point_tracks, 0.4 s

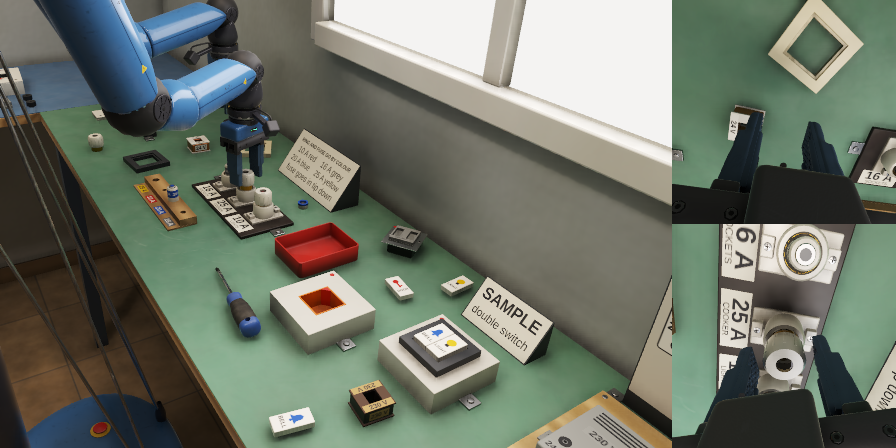R -190 -105 1285, -5 86 51, 59 -38 71, 50. L -270 -292 1498, -4 86 50, 53 45 -72, 38. Base. Camera 635, 4 -86 -50
0: (243.6, 119.7, 1.224)
1: (233.4, 179.1, 1.260)
2: (256.5, 168.2, 1.310)
10: (222.9, 55.9, 1.438)
11: (230.1, 108.3, 1.478)
12: (220.7, 101.1, 1.519)
base: (0.000, 0.000, 0.000)

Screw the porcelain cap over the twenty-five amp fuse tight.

0: (243.8, 119.4, 1.224)
1: (247.0, 180.7, 1.255)
2: (243.6, 166.4, 1.314)
10: (222.9, 55.9, 1.438)
11: (230.1, 108.3, 1.477)
12: (220.7, 101.1, 1.519)
